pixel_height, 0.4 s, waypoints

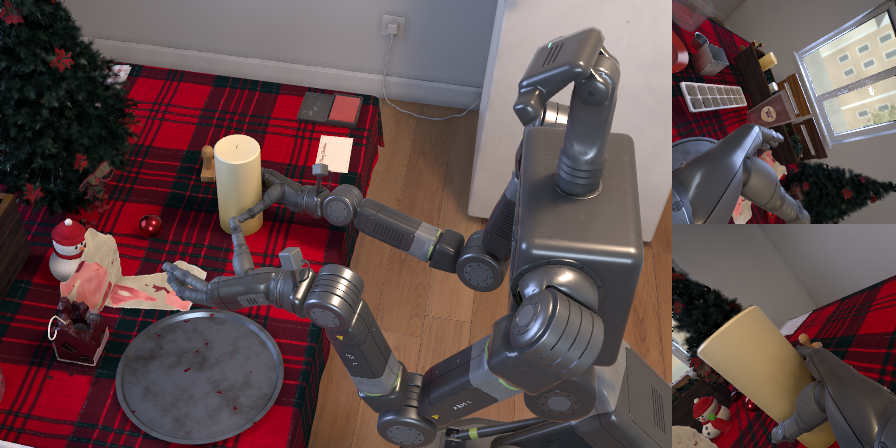R -170 1237 1364, -93 19 -32, -34 -6 94, 92, tips 1 2 124, 25 109 119, 2 107 120, -18 105 118, -36 105 102. L -169 946 933, -55 -5 83, 79 -37 49, 96, tips 15 12 123, 21 -106 124, 4 -106 125, -13 -107 122, -28 -104 102. Camera 1316, 2 69 72, 100 -3 0

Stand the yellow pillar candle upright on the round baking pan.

R235197078500500499482t501509500i501473503m500475500r500475502l496473508 L202246370500500500500
